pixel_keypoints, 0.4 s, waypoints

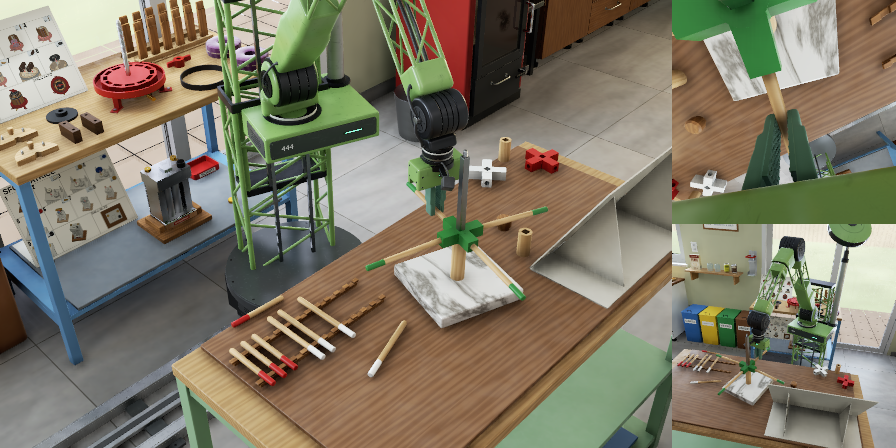R 213 -22 1756, 4 81 58, -91 27 -32, 11. Base. Camera 1972, -4 -81 -58

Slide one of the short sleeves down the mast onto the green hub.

R599413500605479501589487499 B500500500
